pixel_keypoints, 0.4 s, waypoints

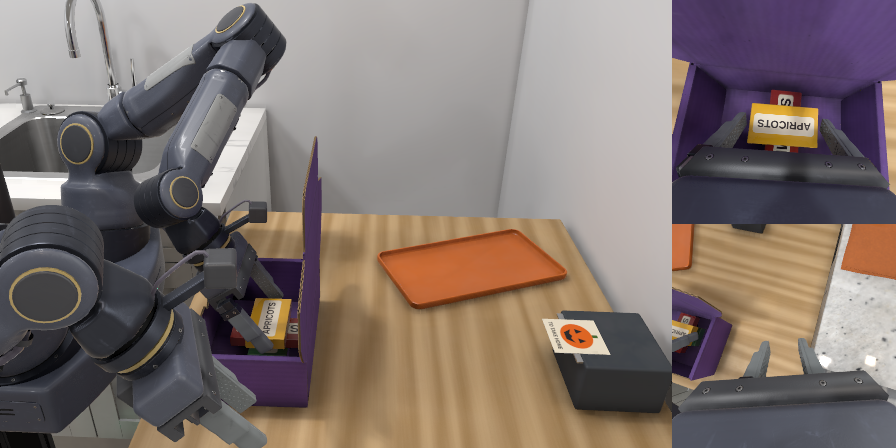R -82 174 543, 52 65 55, 30 46 -83, 40. L -97 134 872, 54 75 39, -4 48 -88, 107. Base. Camera 596, 0 -88 -48

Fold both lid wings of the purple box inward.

R317680500 L380539495425672495437592495 B500500500
